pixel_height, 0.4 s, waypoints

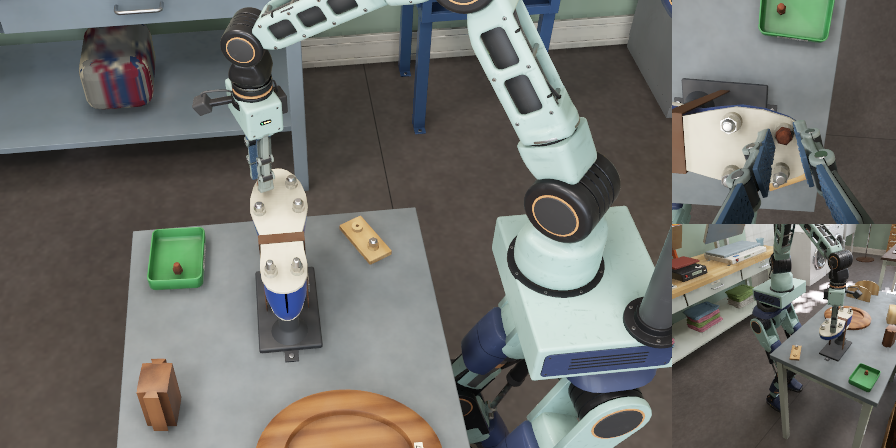R -145 1044 1092, -1 100 0, -43 0 90, 25. Base. Camera 1267, -1 73 68, 100 2 0

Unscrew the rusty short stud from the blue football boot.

R260173223500500500486 B500500500
